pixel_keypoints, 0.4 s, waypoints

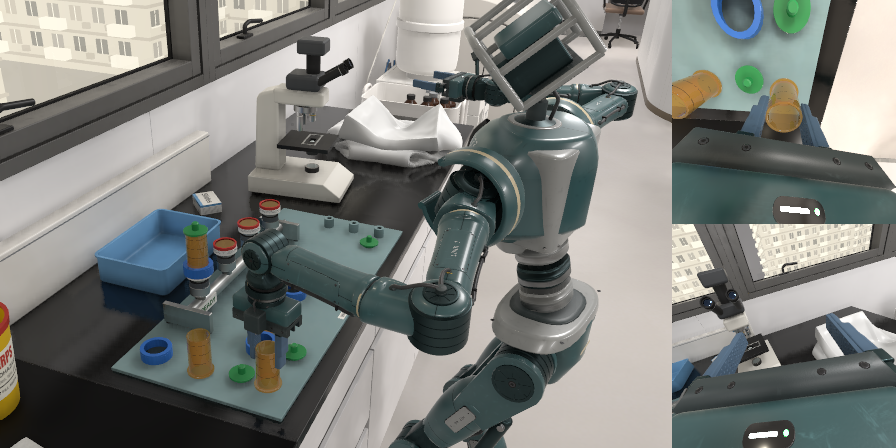R 259 -409 1860, -81 -28 51, 58 -36 73, 110. L -119 229 1147, -3 89 46, 87 25 -43, 42. Base. Camera 1662, 3 -89 -45

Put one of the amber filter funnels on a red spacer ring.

R629294500 L427508533437606527420585536
